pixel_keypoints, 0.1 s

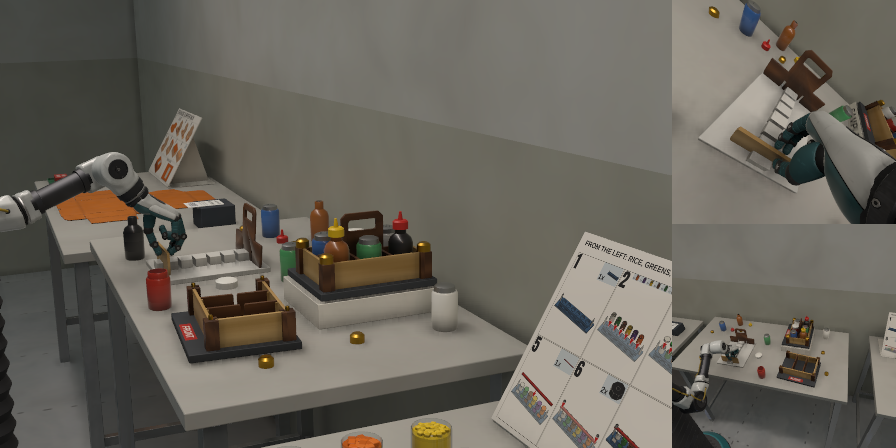R -391 58 2091, 2 97 23, 92 -11 37, 12, tips 15 33 124, 24 61 126, 6 61 125, -10 40 66, -22 39 59. Base. Camera 1431, -2 -97 -23

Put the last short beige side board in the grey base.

R326459500323537501335535499t500504500i500494500m500495500r500500500l500500499 B500500500
